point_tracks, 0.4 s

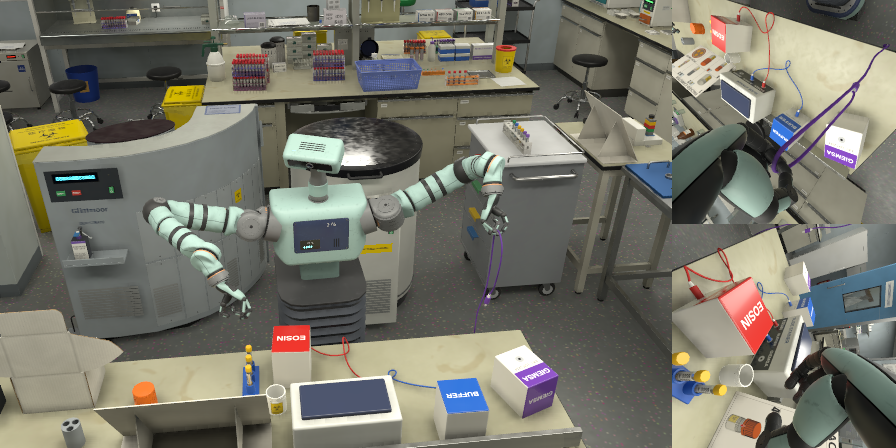R -299 282 1864, -8 100 4, 98 9 -18, 19, tips 14 17 90, 14 62 92, 5 36 62. L 497 26 1871, 62 76 -17, 78 -63 2, 0, tips 13 -37 91, 16 -42 92, 6 -38 52. Base. Camera 1427, -1 -87 -50
0: (236.4, 278.4, 1.860)
1: (226.9, 318.2, 1.868)
2: (239.5, 319.7, 1.861)
3: (0.014, 0.017, 0.090)
4: (0.014, 0.062, 0.092)
5: (0.005, 0.036, 0.062)
10: (476.5, 201.0, 1.891)
11: (506.0, 229.7, 1.871)
12: (500.8, 234.0, 1.870)
13: (0.013, -0.037, 0.091)
14: (0.016, -0.042, 0.092)
15: (0.006, -0.038, 0.052)
base: (0.000, 0.000, 0.000)

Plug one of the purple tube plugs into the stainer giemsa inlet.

0: (236.4, 278.4, 1.860)
1: (226.9, 318.1, 1.868)
2: (239.5, 319.7, 1.861)
10: (476.4, 200.8, 1.891)
11: (506.0, 229.6, 1.870)
12: (500.7, 233.8, 1.870)
13: (0.019, -0.059, 0.072)
14: (0.022, -0.021, 0.072)
